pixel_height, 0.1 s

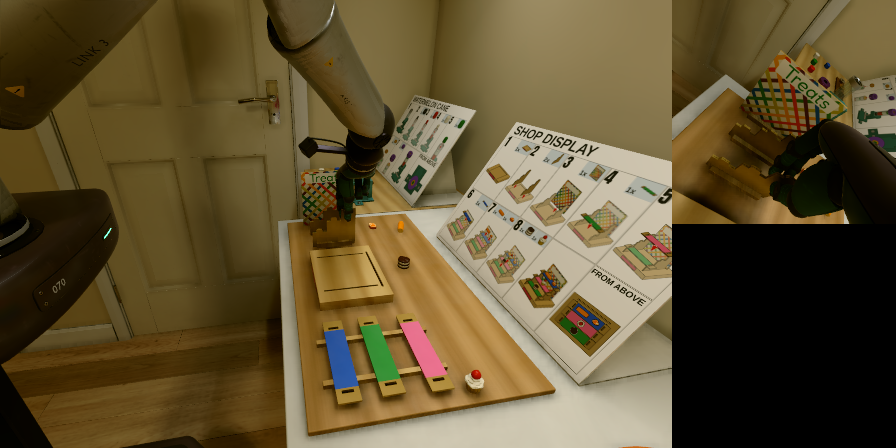R 22 305 666, 0 100 0, -17 0 99, 1, tips 15 38 125, 24 53 126, 6 55 125, -10 40 63, -22 39 57. Base. Camera 392, 0 45 90, 100 0 0

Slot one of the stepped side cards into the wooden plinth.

R346207100500500500499t500503499i500499500m500500500r500500500l500500500 B500500500
